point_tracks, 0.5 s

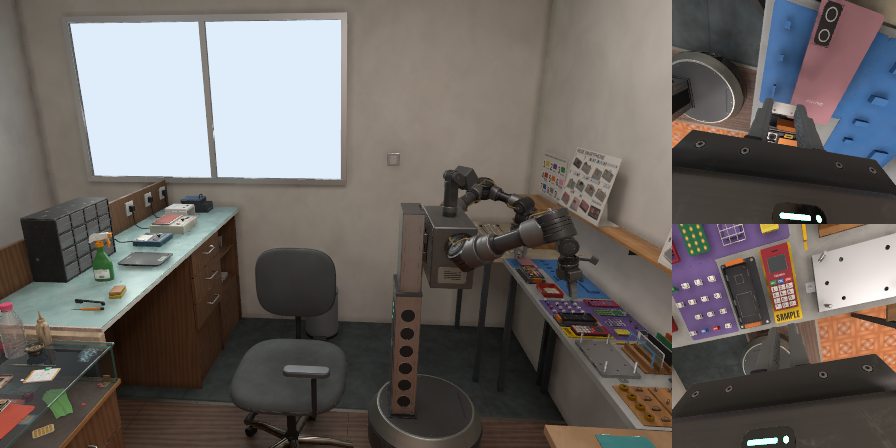R 900 268 1669, 25 93 27, -7 29 -95, 13. L 983 175 2350, 1 96 29, 100 0 -7, 30. Base. Camera 1754, 0 -96 -29
0: (568.3, 265.0, 1.637)
1: (570.0, 291.7, 1.685)
2: (573.8, 295.5, 1.653)
10: (521.2, 234.4, 2.315)
11: (523.5, 255.7, 2.348)
12: (514.0, 255.6, 2.352)
base: (0.000, 0.000, 0.000)

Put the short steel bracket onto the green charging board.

0: (568.3, 265.1, 1.637)
1: (570.0, 291.7, 1.685)
2: (573.8, 295.6, 1.653)
10: (534.1, 242.3, 2.194)
11: (536.4, 264.6, 2.227)
12: (526.9, 264.6, 2.230)
